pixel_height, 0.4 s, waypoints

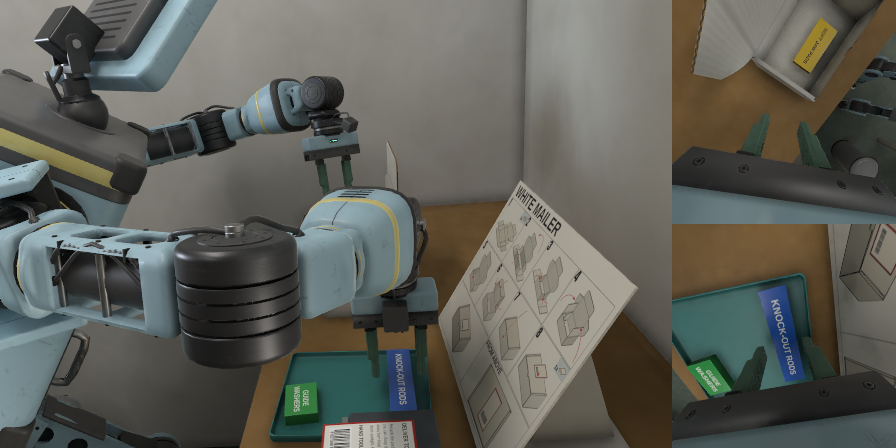R 46 456 684, 0 100 -1, 100 0 -5, 51. L -26 345 1181, 7 97 -21, -94 -1 -35, 40. Base. Camera 497, -3 33 94, 100 9 0

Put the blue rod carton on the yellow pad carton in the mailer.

R398377021 L337190152500500500499 B500500500
